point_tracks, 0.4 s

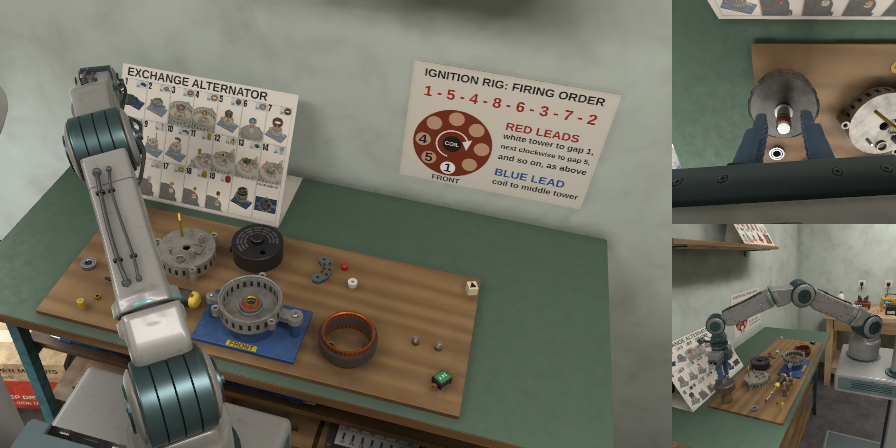R -463 -98 1489, -4 75 66, 98 14 -10, 34. Base. Camera 1087, 4 -74 -67
0: (106.6, 129.5, 1.409)
1: (104.3, 175.0, 1.491)
2: (128.5, 178.5, 1.486)
base: (0.000, 0.000, 0.000)

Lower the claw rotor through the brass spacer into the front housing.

0: (106.9, 131.9, 1.413)
1: (104.6, 177.2, 1.495)
2: (128.7, 180.7, 1.490)
